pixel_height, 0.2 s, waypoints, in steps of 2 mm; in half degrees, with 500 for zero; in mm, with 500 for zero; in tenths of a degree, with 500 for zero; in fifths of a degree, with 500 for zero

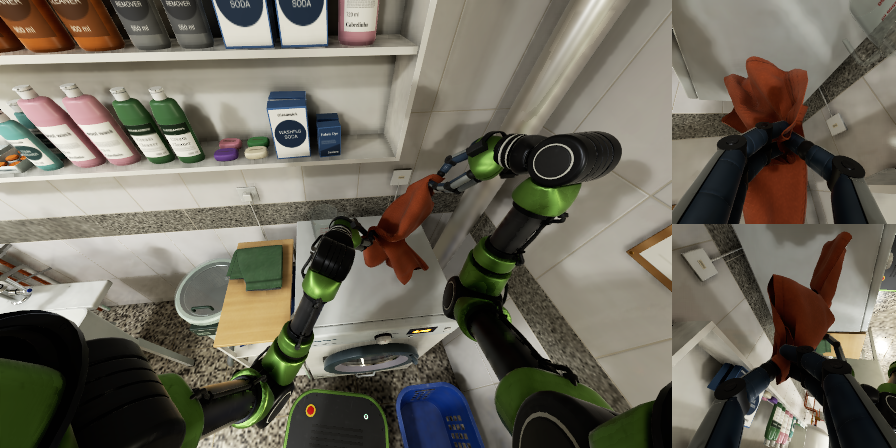R 245 333 436, -46 80 38, -12 37 -92, 0, tips 0 -4 146, 12 4 147, -12 7 148. L 89 521 420, 56 68 48, -40 -28 87, 0, tips 0 8 143, 12 -3 146, -12 -2 146. Base. Head 5 48. Camera 1674, 0 75 67, 100 0 0

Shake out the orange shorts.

R437180671t500534476i500475485m500471483 L366237571500500500500t500473483i500523486m500525485 B500500500
